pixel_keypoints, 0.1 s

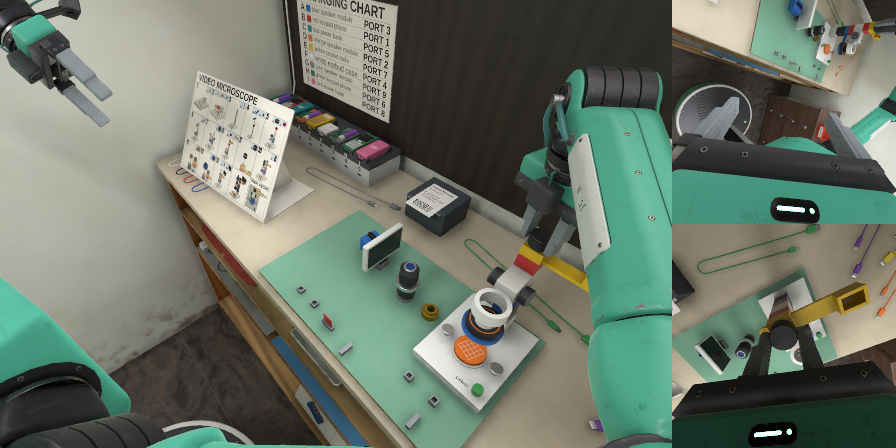R 299 20 527, 8 70 71, 41 62 -67, 33. L -377 -189 578, 64 69 34, 55 -9 -83, 110. Camera 651, -3 -73 -68

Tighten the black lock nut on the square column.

R734421499689505496716536503 L196226500
